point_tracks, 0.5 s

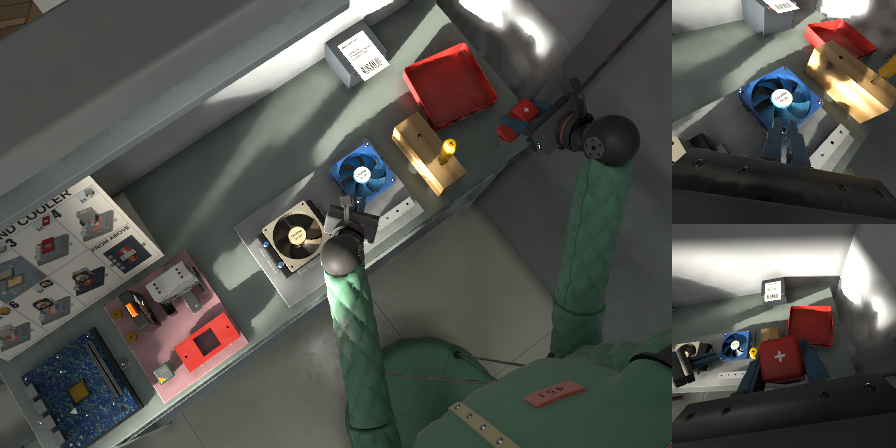R 352 -217 1103, -50 -38 77, 74 -65 16, 42. L 52 -54 1301, 19 -57 80, 97 24 -5, 8. Base. Camera 2135, 0 -23 -97
0: (565.9, 127.4, 1.010)
1: (504.5, 121.9, 1.098)
2: (526.3, 102.2, 1.108)
10: (348.8, 229.7, 1.205)
11: (363.3, 200.9, 1.300)
12: (351.6, 197.9, 1.301)
base: (0.000, 0.000, 0.000)

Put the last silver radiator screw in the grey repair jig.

0: (566.3, 127.3, 1.009)
1: (506.6, 120.2, 1.098)
2: (524.8, 103.8, 1.106)
10: (348.4, 230.6, 1.211)
11: (361.3, 201.4, 1.306)
12: (352.9, 199.3, 1.307)
